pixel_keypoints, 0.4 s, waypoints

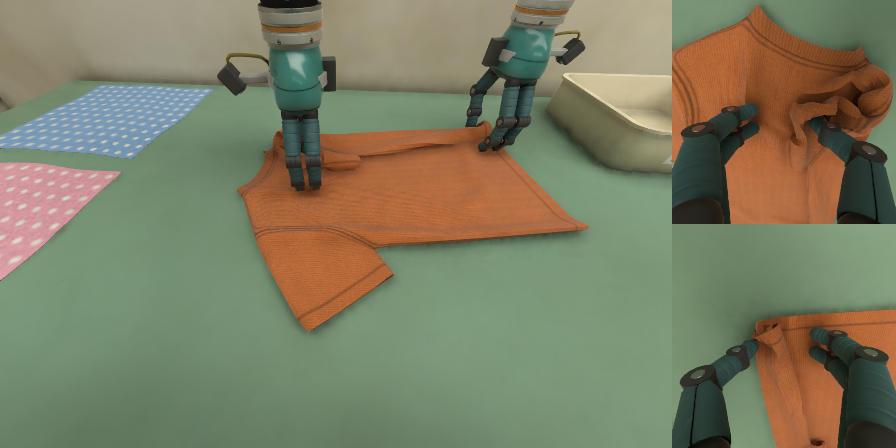R 256 -163 424, 0 65 76, 8 76 -65, 57, tips 0 -38 145, 12 36 146, -12 36 147. L -42 -88 355, 0 66 75, -6 -75 66, 56, tips 0 37 146, 12 -36 147, -12 -36 147. Base. Head 0 49. Camera 235, 0 -66 -75

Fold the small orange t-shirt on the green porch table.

R689242472638352475658384481t500500500i500500500m500501500 L460280467471395481470446469t500500500i500499500m500499500 B500500500
